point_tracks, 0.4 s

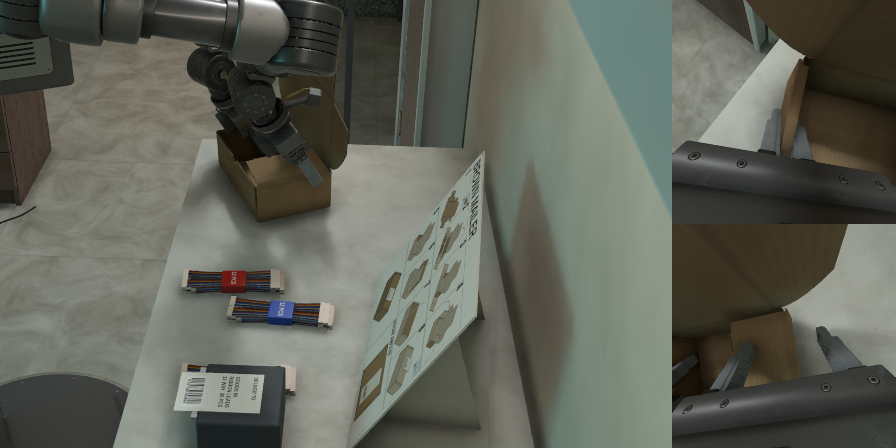R -57 -106 1841, 41 57 71, 43 57 -70, 81. L -150 -161 2051, 42 64 64, 40 50 -77, 9. Base. Camera 1010, 3 -84 -54
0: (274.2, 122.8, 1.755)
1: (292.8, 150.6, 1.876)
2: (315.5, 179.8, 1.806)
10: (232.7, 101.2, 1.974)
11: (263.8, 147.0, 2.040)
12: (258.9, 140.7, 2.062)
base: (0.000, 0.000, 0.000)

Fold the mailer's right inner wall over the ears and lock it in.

0: (277.6, 140.4, 1.757)
1: (291.7, 161.2, 1.877)
2: (311.2, 186.9, 1.837)
10: (232.1, 104.5, 1.977)
11: (264.2, 147.7, 2.047)
12: (260.7, 143.4, 2.062)
